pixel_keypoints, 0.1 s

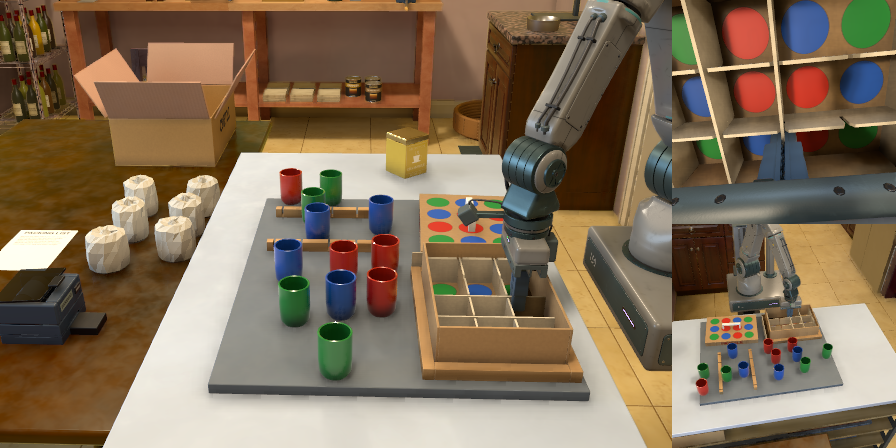R 279 119 1079, 0 90 43, 4 -43 90, 2. Base. Camera 632, 0 -90 -43

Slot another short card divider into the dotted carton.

R688512501681625496677607506 B500500500
